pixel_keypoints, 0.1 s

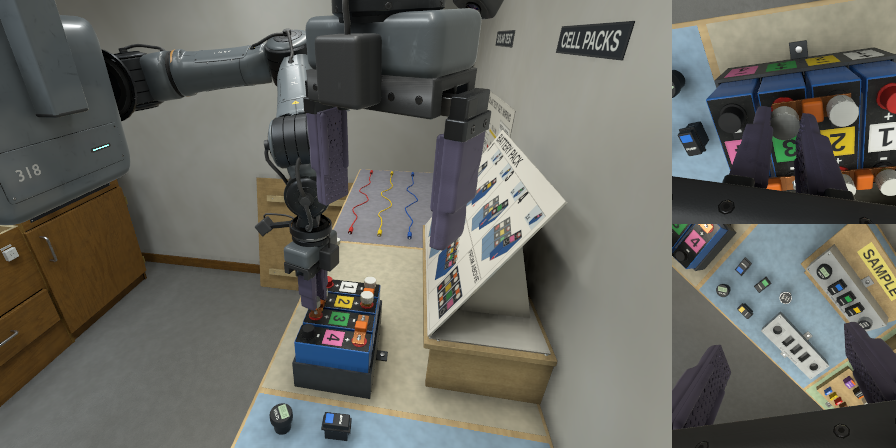R 35 -15 271, 5 86 50, 73 31 -61, 94. L -40 133 664, 1 89 45, 51 -40 77, 23. Base. Camera 563, -2 -89 -45

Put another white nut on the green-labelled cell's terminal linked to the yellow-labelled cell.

R550193499 L474523501482601496472616505 B500500500
